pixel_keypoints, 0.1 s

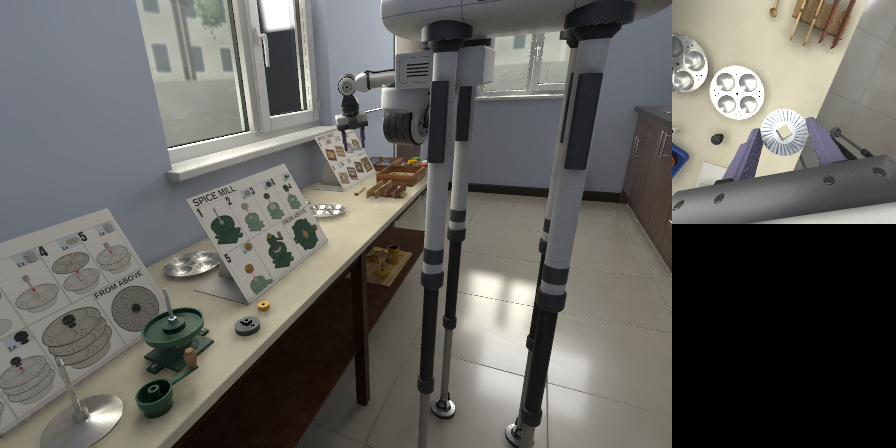R 70 -297 1415, 13 84 52, 98 -19 6, 55. Base. Camera 515, -6 -93 -36

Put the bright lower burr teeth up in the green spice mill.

R505326468500378465517373470 B500500500
